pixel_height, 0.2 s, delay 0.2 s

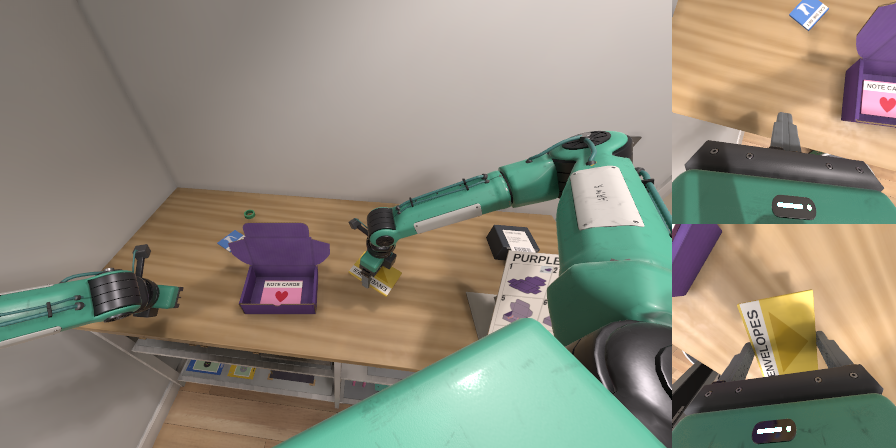R 117 631 435, 4 99 10, 61 -10 79, 90. L -420 597 338, -11 87 49, 99 14 -3, 0. Base. Head -23 45. Camera 748, 0 71 71, 100 0 0

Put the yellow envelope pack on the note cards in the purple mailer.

R339279115502472498495 L171294151 B500500500 E501500
